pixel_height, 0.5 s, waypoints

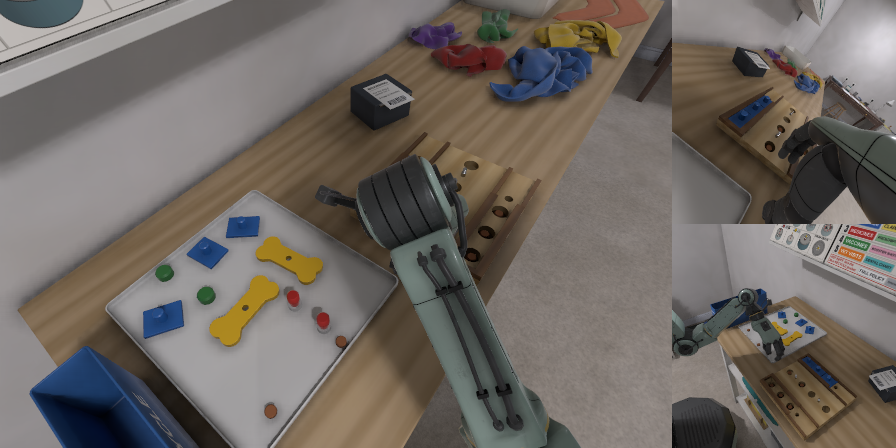R 110 470 330, 1 100 1, 58 -1 82, 68, tips 19 12 149, 31 97 150, 8 101 150, -13 48 80. Base. Camera 573, -2 78 63, 100 3 0

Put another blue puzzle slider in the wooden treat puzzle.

R335258103499474501463t500518500i500482500m500478500r500500500 B500500500
